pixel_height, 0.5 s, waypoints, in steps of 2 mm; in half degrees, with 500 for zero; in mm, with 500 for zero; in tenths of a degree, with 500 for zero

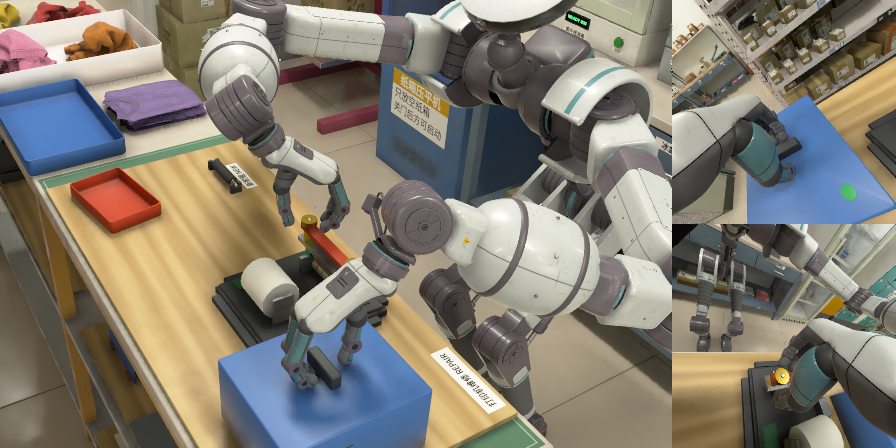R -19 828 1204, 0 100 1, 100 0 -4, 45, tips 18 21 153, 30 86 155, 6 86 154. L 12 816 831, -1 100 0, 85 1 52, 44, tips 21 -26 153, 29 -90 154, 6 -90 154. Base. Camera 1815, 2 57 82, 100 -3 0

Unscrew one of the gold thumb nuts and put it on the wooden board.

R309215494499609500491t503509500i499500500m500500500 L324360500500500500501t500500500i500499500m500499500 B500500500
